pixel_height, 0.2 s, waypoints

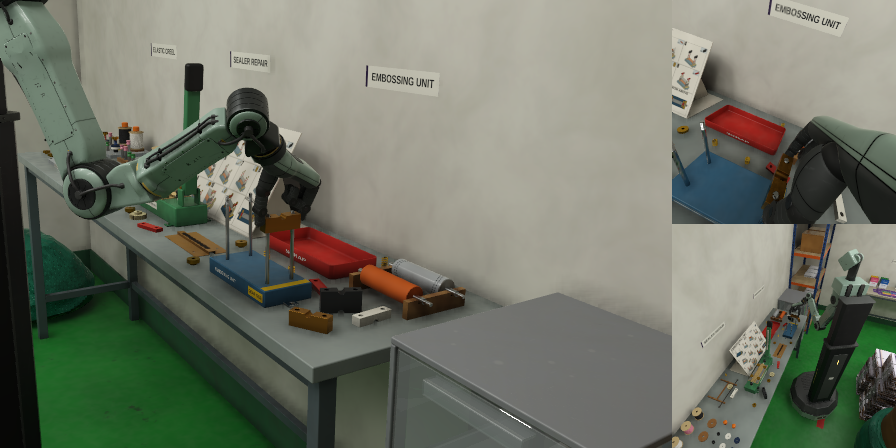R -94 360 1374, -18 95 27, 83 0 56, 50, tips 17 8 149, 18 100 150, 8 54 76, -14 51 68. Base. Camera 534, 1 26 96, 100 -3 0

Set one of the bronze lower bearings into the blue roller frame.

R281224153509500506485t504543493i506458490m500500500r500500500 B500500500
